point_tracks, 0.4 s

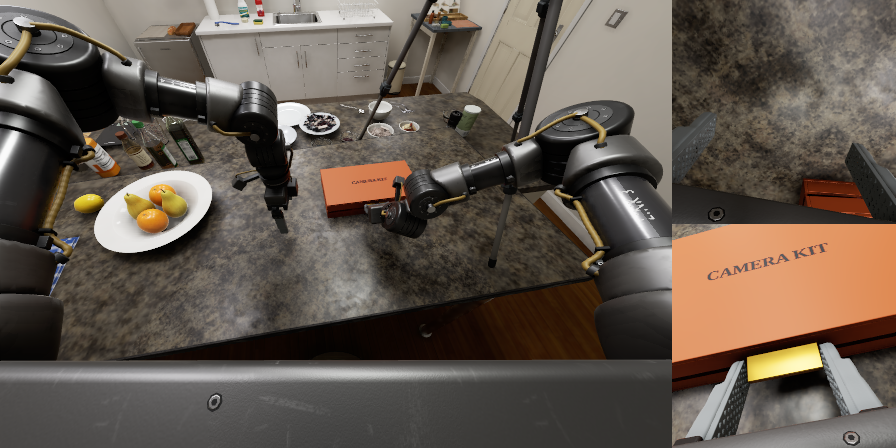R 133 -55 716, -12 -22 97, 99 -13 10, 60. L -140 -34 629, 1 59 81, -3 -81 59, 110. Base. Head 0 54. Camera 600, 0 -59 -81
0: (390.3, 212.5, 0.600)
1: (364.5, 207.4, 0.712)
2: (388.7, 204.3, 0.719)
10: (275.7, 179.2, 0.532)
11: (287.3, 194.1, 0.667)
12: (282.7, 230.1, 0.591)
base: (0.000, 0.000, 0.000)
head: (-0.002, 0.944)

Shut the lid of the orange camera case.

0: (389.1, 217.0, 0.613)
1: (365.5, 211.6, 0.726)
2: (386.2, 209.0, 0.733)
10: (275.3, 178.9, 0.531)
11: (287.0, 193.9, 0.666)
12: (282.4, 229.9, 0.590)
